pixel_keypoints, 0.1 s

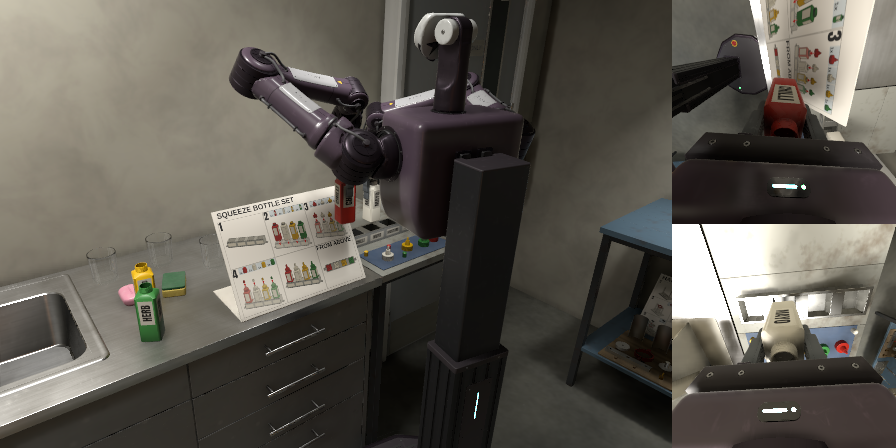R 129 -106 1717, -1 92 39, 79 -23 57, 46. L 26 -98 1409, -1 92 39, -43 -36 83, 46. Base. Camera 751, 1 -92 -39

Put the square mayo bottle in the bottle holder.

R537416507529467509541461505 L509388500504444498512452503 B500500500
